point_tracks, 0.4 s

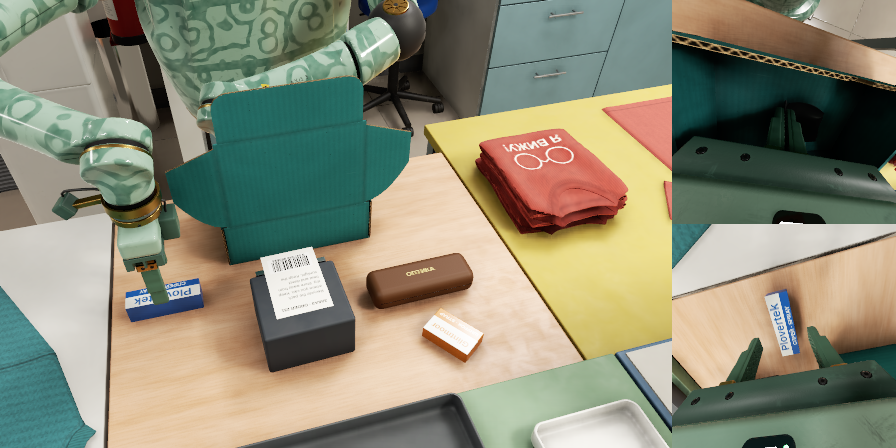R -247 72 786, 1 73 68, -25 -66 71, 64. L -104 -26 953, 25 65 71, 93 -36 0, 2. Base. Camera 656, -2 -73 -68
0: (135.9, 210.9, 0.704)
1: (158.7, 297.4, 0.756)
2: (157.4, 253.9, 0.816)
10: (247.7, 155.1, 0.867)
11: (279.6, 205.2, 0.953)
12: (267.3, 209.9, 0.953)
base: (0.000, 0.000, 0.000)

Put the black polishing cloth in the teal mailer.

0: (139.9, 221.5, 0.717)
1: (161.8, 306.2, 0.769)
2: (160.3, 263.0, 0.828)
10: (248.6, 154.4, 0.867)
11: (282.9, 203.4, 0.953)
12: (263.3, 210.7, 0.952)
